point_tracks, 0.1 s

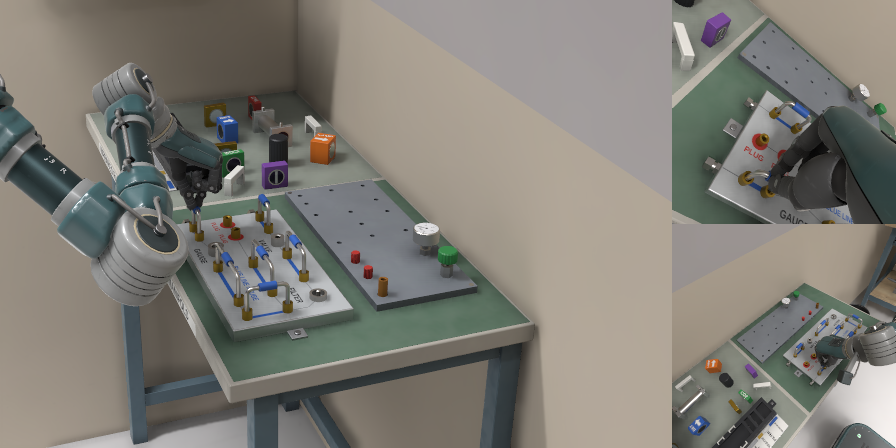R -220 -37 1763, -2 89 46, 93 -15 33, 0, tips 14 39 125, 17 50 125, 6 44 70, -10 40 63, -21 40 56. Base. Camera 840, 2 -89 -45
0: (193.0, 128.5, 1.708)
1: (189.3, 200.1, 1.760)
2: (201.7, 198.3, 1.766)
3: (0.014, 0.039, 0.125)
4: (0.017, 0.050, 0.125)
5: (0.006, 0.044, 0.070)
6: (-0.010, 0.040, 0.063)
7: (-0.021, 0.040, 0.056)
base: (0.000, 0.000, 0.000)

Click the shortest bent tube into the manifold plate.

0: (192.2, 133.7, 1.711)
1: (188.2, 205.1, 1.762)
2: (200.5, 203.4, 1.769)
3: (0.016, 0.051, 0.122)
4: (0.018, 0.042, 0.122)
6: (-0.010, 0.041, 0.063)
